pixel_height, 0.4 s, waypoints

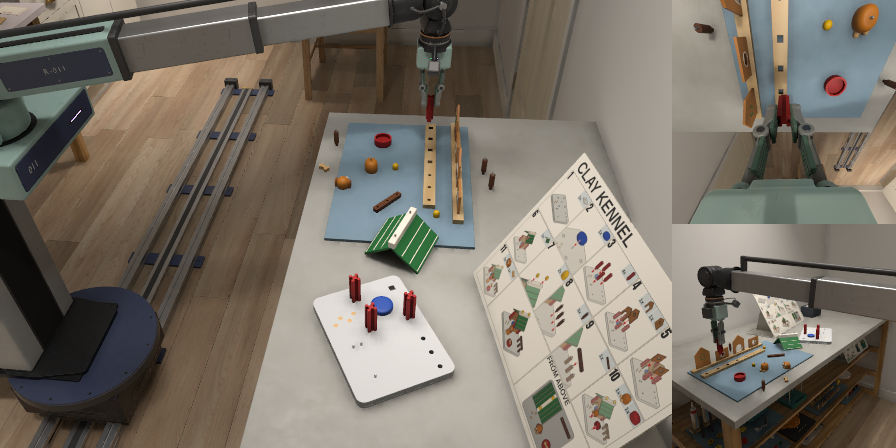R 189 689 1211, 0 100 0, -100 0 9, 15. Camera 826, -3 66 75, 100 4 0

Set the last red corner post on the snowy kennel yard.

R419134154500481500494
